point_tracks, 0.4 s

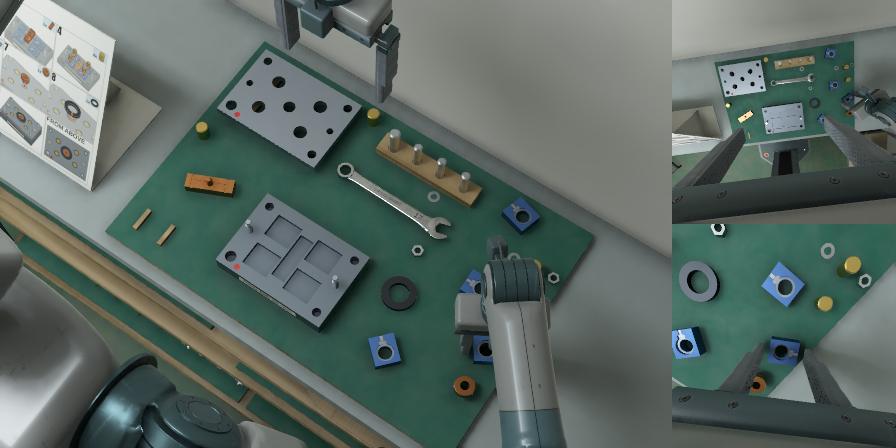R 234 186 1678, 2 41 91, 100 5 -4, 64. L 1 -200 1376, 2 40 91, 82 51 -25, 128. Base. Camera 1658, -3 -40 -92
0: (498.8, 320.0, 1.569)
1: (461.7, 344.3, 1.680)
2: (517.0, 347.2, 1.677)
10: (333.5, 6.2, 1.266)
11: (385.5, 91.1, 1.357)
12: (287.4, 34.5, 1.394)
base: (0.000, 0.000, 0.000)

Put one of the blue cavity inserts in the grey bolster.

0: (498.1, 321.5, 1.575)
1: (461.3, 345.5, 1.686)
2: (516.4, 348.3, 1.683)
10: (333.3, 6.2, 1.266)
11: (385.4, 91.0, 1.357)
12: (287.3, 34.5, 1.394)
